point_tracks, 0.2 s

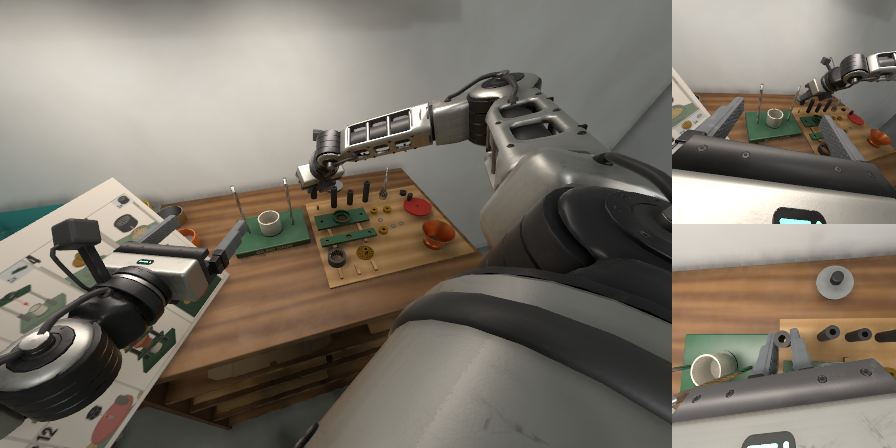R -66 -107 673, -27 23 94, 88 -33 33, 18. L -208 4 366, 10 -56 82, 99 7 -8, 106. Base. Head -44 44. Camera 498, 0 -72 -69
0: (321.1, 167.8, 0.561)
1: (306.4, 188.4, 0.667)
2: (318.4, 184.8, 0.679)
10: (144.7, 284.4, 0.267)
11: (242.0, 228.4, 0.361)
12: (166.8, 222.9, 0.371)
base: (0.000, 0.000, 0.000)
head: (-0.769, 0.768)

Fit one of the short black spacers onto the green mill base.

0: (315.6, 153.9, 0.516)
1: (303.7, 177.5, 0.624)
2: (310.5, 175.5, 0.631)
10: (144.8, 284.1, 0.267)
11: (242.1, 228.2, 0.361)
12: (166.9, 222.7, 0.371)
